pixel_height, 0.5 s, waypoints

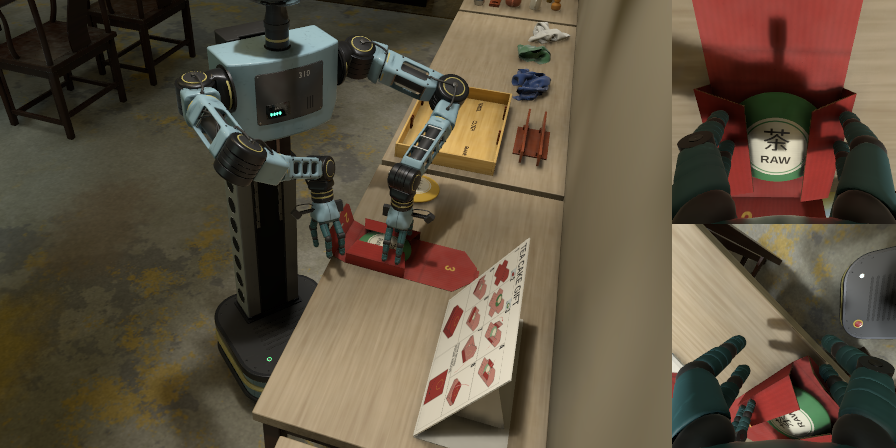R 5 1086 1247, 13 94 -32, -39 35 86, 78, tips 19 -47 131, 19 47 131, -19 48 131, -19 -47 131. L 198 1107 1287, 0 100 -1, -34 -1 -94, 112, tips 18 66 131, 19 -66 131, -19 -66 131, -19 66 131. Base. Camera 1157, 1 63 78, 100 -2 0

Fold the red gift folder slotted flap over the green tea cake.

R355252076540500516499t500500500m500498501r500500500 L396243048500500500500t501499500i500500501m500500501r500500500 B500500500
